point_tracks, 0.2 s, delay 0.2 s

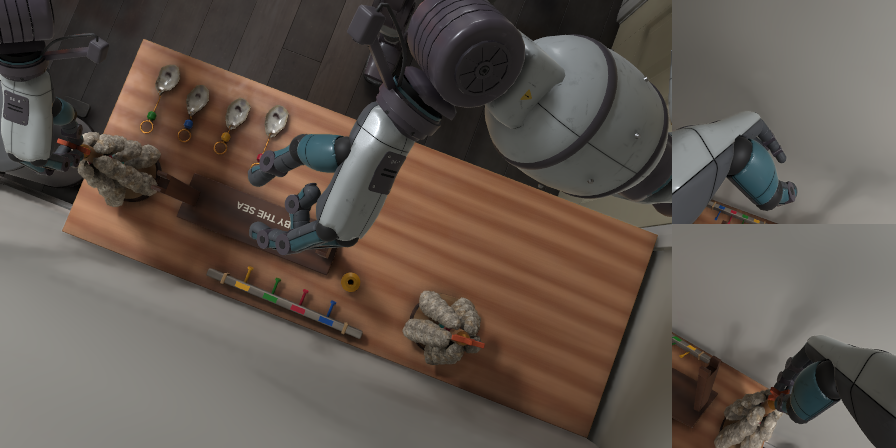R -405 -119 903, 0 9 100, -38 92 -8, 1, tips 22 47 153, 33 67 154, 12 68 154. L -74 -22 621, -80 9 59, -4 -100 9, 20, tips 22 -30 154, 23 -87 155, 9 -54 93. Base. Camera 1166, 0 -8 -100
0: (28.4, 124.4, 0.784)
1: (71.9, 138.4, 0.904)
2: (66.2, 150.9, 0.902)
3: (0.022, 0.047, 0.153)
4: (0.033, 0.067, 0.154)
5: (0.012, 0.068, 0.154)
10: (358.8, 188.4, 0.550)
11: (263.3, 183.0, 0.623)
12: (264.5, 221.3, 0.619)
13: (0.022, -0.030, 0.154)
14: (0.023, -0.087, 0.155)
15: (0.009, -0.054, 0.093)
base: (0.000, 0.000, 0.000)

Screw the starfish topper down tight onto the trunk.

0: (34.5, 127.5, 0.797)
1: (78.5, 141.8, 0.918)
2: (68.9, 150.7, 0.916)
3: (0.027, 0.082, 0.136)
4: (0.030, 0.051, 0.147)
5: (0.007, 0.052, 0.145)
10: (356.9, 190.5, 0.550)
11: (261.8, 185.0, 0.623)
12: (262.9, 223.1, 0.619)
14: (0.023, -0.086, 0.155)
